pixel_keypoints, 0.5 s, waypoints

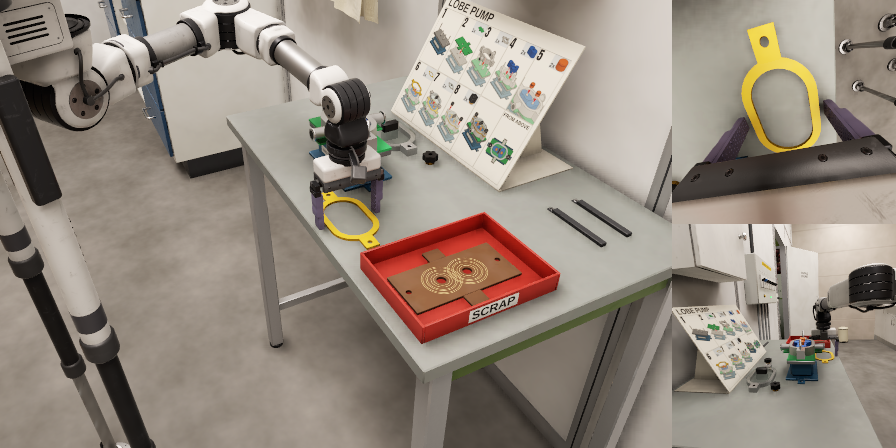R 23 -20 1088, 3 81 58, -90 27 -33, 105. Camera 633, -3 -81 -58

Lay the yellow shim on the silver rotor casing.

R510399500534473496487493504
